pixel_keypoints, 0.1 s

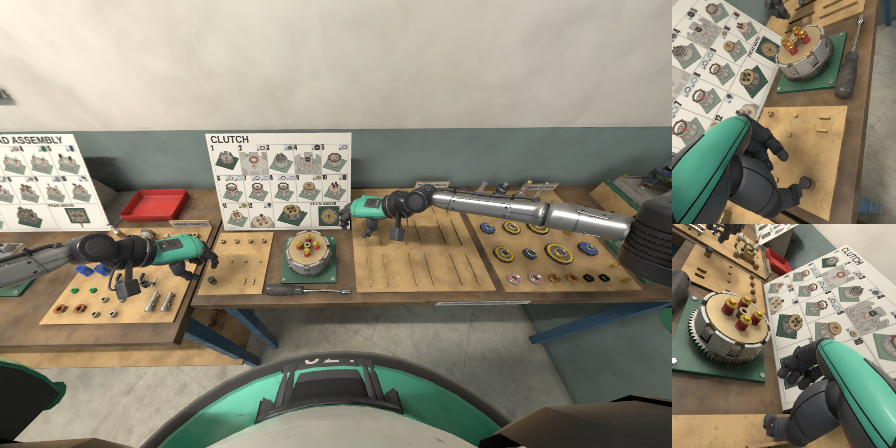R 55 16 648, -17 55 82, -89 -44 12, 45, tips 15 17 124, 21 76 125, 4 77 125, -13 77 121, -28 79 109. L -337 119 574, 0 63 78, -73 53 -43, 18, tips 15 -23 124, 15 -69 125, 6 -43 74, -9 -40 66, -21 -39 59. Base. Head -3 51. Camera 596, 0 -62 -78

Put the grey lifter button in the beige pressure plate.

R529468500529515499507499501t500500500i500500500m500500500r500500500l500500500 L343534524363575526373567514t501492498i502507498m500499499r499500499l500500500 B500500500 E500499
